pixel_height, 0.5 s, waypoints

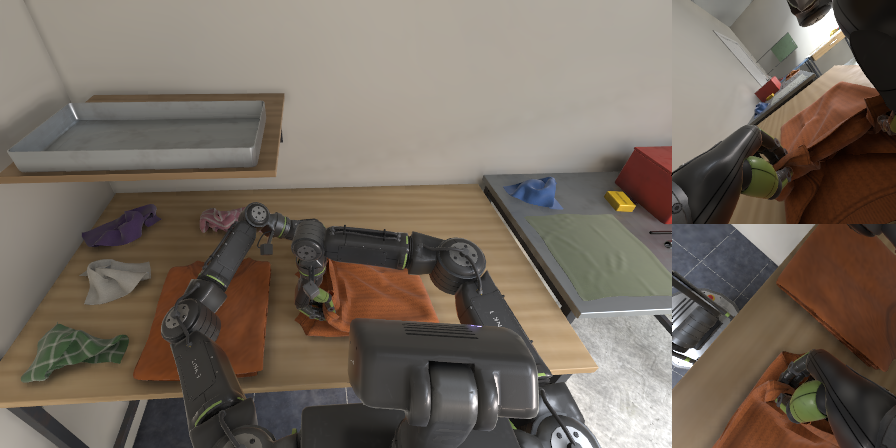R -4 713 518, 63 78 3, -77 63 -5, 1, tips 16 44 123, 22 59 125, 4 60 125, -13 55 122, -28 57 109. L -24 709 705, 38 92 6, -91 39 -14, 0, tips 16 -45 122, 21 -61 126, 4 -59 125, -12 -53 121, -28 -55 109. Base. Camera 777, 1 65 76, 100 -1 0

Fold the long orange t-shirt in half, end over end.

R328313054500500498499t503524488i499484493m501493497r500500499l500500500 L321256059500500503500t502478489i499520492m501509496r499499500l500500500 B500500500
